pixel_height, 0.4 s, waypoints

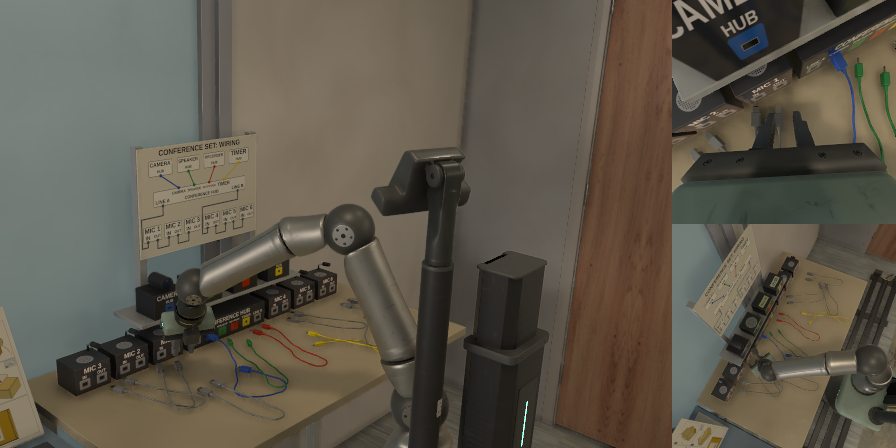R -322 755 1510, -22 87 45, 90 0 43, 25. Base. Camera 806, 1 28 96, 100 -4 0

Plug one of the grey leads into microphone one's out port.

R178349051500503500500 B500500500
